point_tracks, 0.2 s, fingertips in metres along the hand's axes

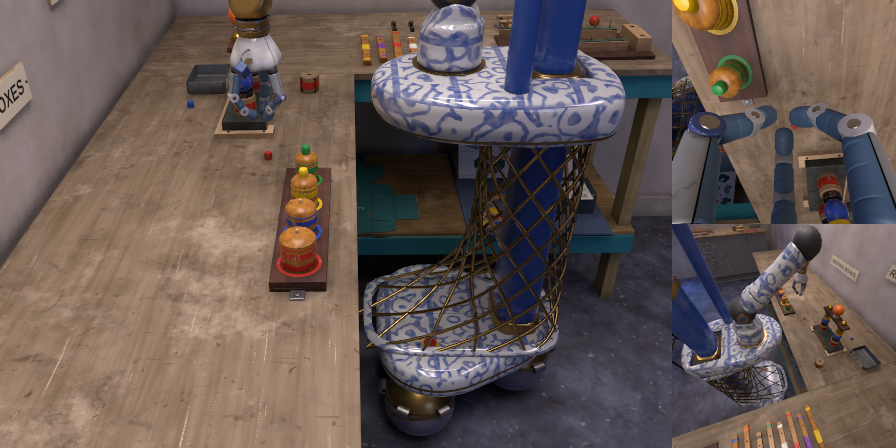R -140 -208 1268, 3 84 55, -78 -32 53, 13, tips 0 -16 144, 12 7 143, -12 7 143. Base. Camera 1517, -2 -83 -55
0: (254.1, 48.5, 1.203)
1: (266.6, 113.5, 1.260)
2: (253.6, 109.3, 1.277)
3 thumb: (0.000, -0.016, 0.144)
4 index: (0.012, 0.007, 0.143)
5 middle: (-0.012, 0.007, 0.143)
base: (0.000, 0.000, 0.000)

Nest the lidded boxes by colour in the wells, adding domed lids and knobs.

0: (236.9, 44.0, 1.241)
1: (252.9, 108.1, 1.294)
2: (234.3, 102.4, 1.320)
3 thumb: (0.000, -0.022, 0.147)
4 index: (0.020, 0.012, 0.147)
5 middle: (-0.020, 0.011, 0.147)
